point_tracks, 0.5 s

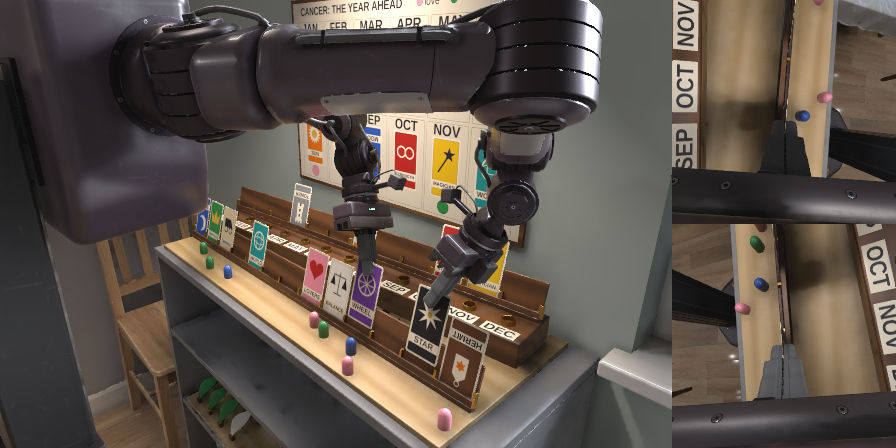R 158 120 792, -43 76 48, 75 0 67, 0. L 62 82 900, 12 98 -13, -75 0 -67, 0. Base. Camera 1428, -2 -93 -36
0: (475.0, 242.0, 0.735)
1: (428.8, 298.0, 0.786)
2: (436.4, 296.8, 0.799)
10: (360.7, 203.6, 0.915)
11: (364.9, 268.2, 0.893)
12: (372.6, 267.5, 0.906)
base: (0.000, 0.000, 0.000)

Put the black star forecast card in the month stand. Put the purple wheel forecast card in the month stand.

0: (491.5, 174.7, 0.728)
1: (443.9, 235.5, 0.779)
2: (451.3, 235.4, 0.793)
10: (373.2, 148.9, 0.907)
11: (377.8, 212.5, 0.885)
12: (385.3, 212.7, 0.899)
